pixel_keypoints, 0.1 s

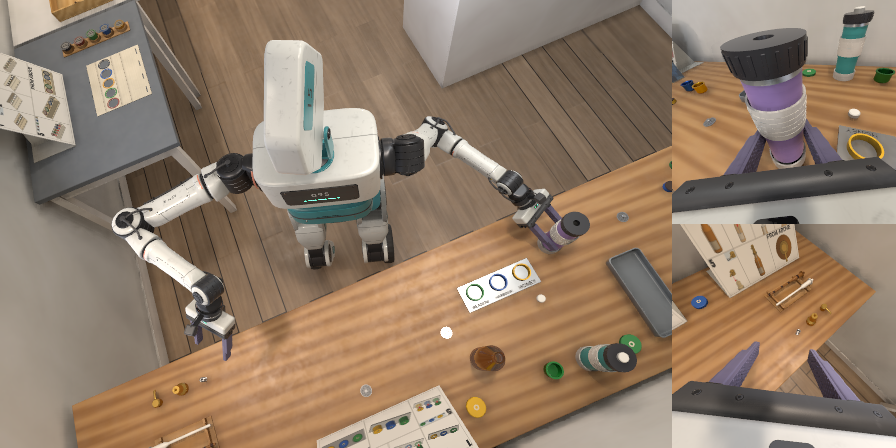R -359 359 1166, -15 75 64, -89 -39 25, 90. L 721 47 1293, 71 68 20, -65 74 -18, 63. Base. Camera 1389, -12 -33 -94

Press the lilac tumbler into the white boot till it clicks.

R375645500 L697484507713534507725509506 B500500500
